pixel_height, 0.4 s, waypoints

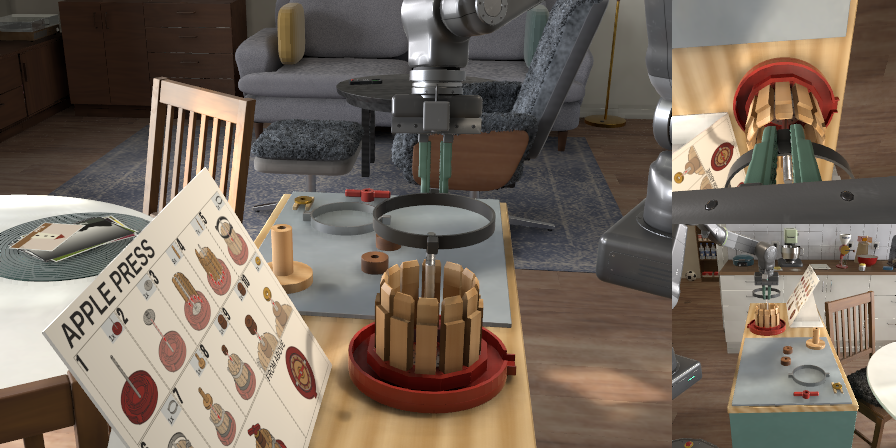R 123 350 1016, -2 97 -23, 99 -1 -12, 12. Base. Camera 561, 0 36 93, 100 1 0

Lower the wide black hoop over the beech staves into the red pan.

R432269103499504502488 B500500500
